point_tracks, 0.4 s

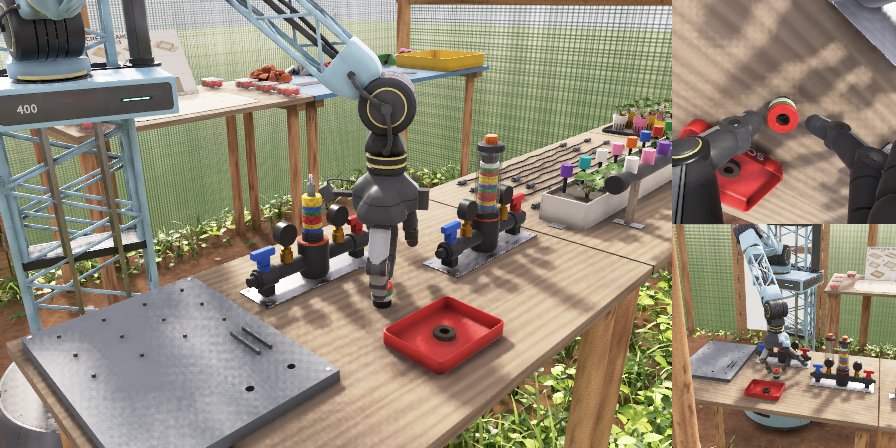R 76 84 928, 1 92 38, 24 -37 90, 44, tips 0 -35 175, 30 123 159, 0 33 178, -30 125 157. Camera 459, -2 -93 -37
0: (384.4, 205.0, 0.883)
1: (379.2, 284.6, 0.899)
2: (385.9, 266.4, 0.957)
3: (0.000, -0.035, 0.175)
4: (0.030, 0.123, 0.159)
5: (0.000, 0.033, 0.178)
6: (-0.030, 0.125, 0.157)

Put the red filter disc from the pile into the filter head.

0: (383.5, 207.5, 0.884)
1: (378.8, 286.7, 0.902)
2: (385.2, 268.9, 0.958)
3: (0.000, -0.034, 0.175)
4: (0.030, 0.125, 0.157)
5: (0.000, 0.032, 0.178)
